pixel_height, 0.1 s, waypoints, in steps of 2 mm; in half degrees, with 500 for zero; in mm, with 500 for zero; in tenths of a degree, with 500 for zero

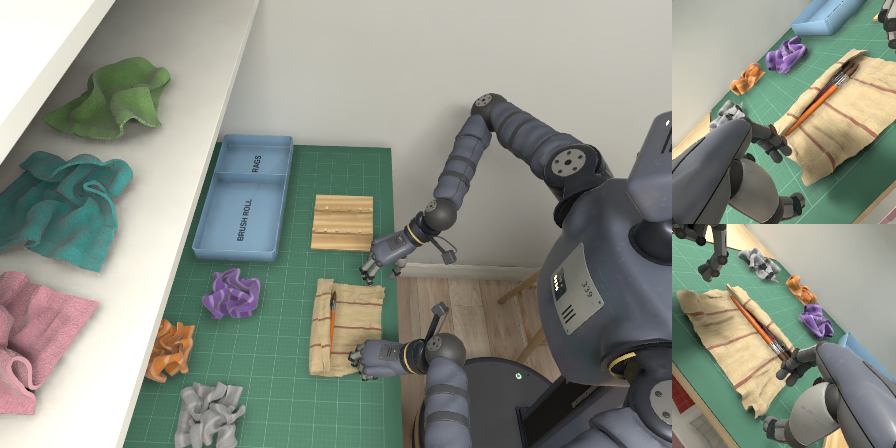R 114 1002 641, -16 98 -6, -94 -17 -30, 44, tips 15 17 124, 24 77 125, 7 77 125, -10 40 66, -22 39 60. L 85 1002 413, -11 99 3, 95 11 -28, 45, tips 15 -17 124, 24 -77 125, 6 -76 126, -10 -40 66, -21 -39 60. Base. Camera 1840, 0 78 63, 100 0 0

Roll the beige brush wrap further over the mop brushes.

R380278417498488504499t500500500i500499500r500500500l500501499 L372365416499499498495t500497500i500502500m500501500r500499499l500500499 B500500499
